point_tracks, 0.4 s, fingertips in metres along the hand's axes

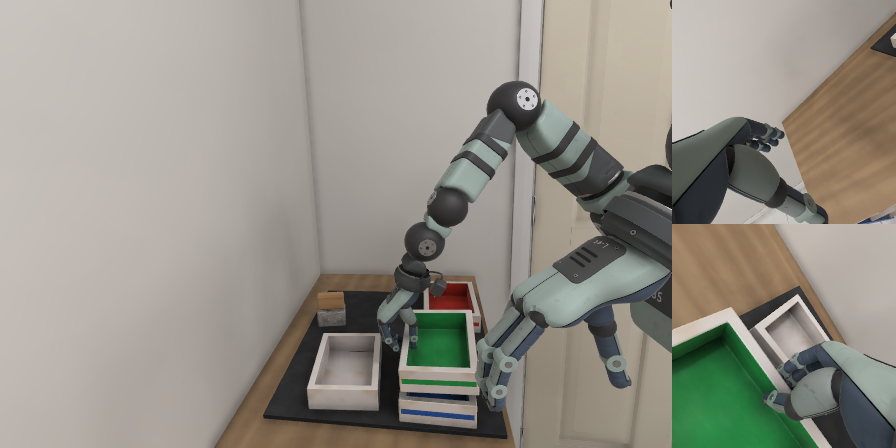R 131 225 836, 37 90 22, -92 33 20, 8, tips 14 29 105, 18 50 105, 3 49 105, -10 47 102. L 168 119 347, 7 96 26, 100 -6 -4, 81, tips 13 10 103, 18 -89 104, 3 -89 105, -11 -90 102. Base. Camera 547, -7 -96 -26
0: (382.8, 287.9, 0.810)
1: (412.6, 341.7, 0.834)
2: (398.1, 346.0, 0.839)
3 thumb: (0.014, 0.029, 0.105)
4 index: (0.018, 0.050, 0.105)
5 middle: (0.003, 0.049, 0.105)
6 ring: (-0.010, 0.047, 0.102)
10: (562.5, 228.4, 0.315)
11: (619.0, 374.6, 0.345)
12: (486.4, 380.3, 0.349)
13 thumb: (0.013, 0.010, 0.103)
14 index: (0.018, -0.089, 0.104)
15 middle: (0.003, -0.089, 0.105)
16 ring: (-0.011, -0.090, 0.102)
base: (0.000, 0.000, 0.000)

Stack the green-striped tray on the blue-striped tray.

0: (382.7, 286.8, 0.812)
1: (410.7, 341.1, 0.836)
2: (400.5, 344.2, 0.840)
3 thumb: (0.013, 0.050, 0.096)
4 index: (0.018, 0.040, 0.101)
5 middle: (0.004, 0.045, 0.103)
6 ring: (-0.010, 0.044, 0.101)
10: (562.6, 227.9, 0.316)
11: (618.9, 374.0, 0.345)
12: (486.4, 379.6, 0.349)
